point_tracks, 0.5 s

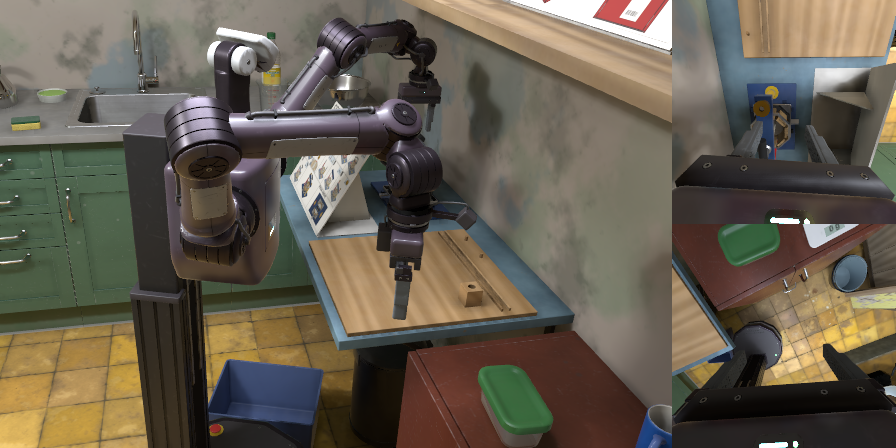R 105 108 1023, -5 89 46, -11 45 -89, 110. L 226 -275 1779, -4 89 46, -99 3 -15, 60. Base. Camera 842, 5 -89 -46
0: (406.9, 223.9, 0.968)
1: (400.0, 268.8, 1.081)
2: (398.7, 312.5, 0.965)
10: (419.4, 83.8, 1.723)
11: (401.3, 125.9, 1.773)
12: (428.7, 125.7, 1.784)
base: (0.000, 0.000, 0.000)

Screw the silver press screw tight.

0: (406.9, 223.3, 0.969)
1: (400.0, 268.3, 1.081)
2: (398.8, 311.9, 0.966)
10: (416.7, 91.8, 1.693)
11: (398.2, 134.4, 1.742)
12: (426.1, 134.3, 1.754)
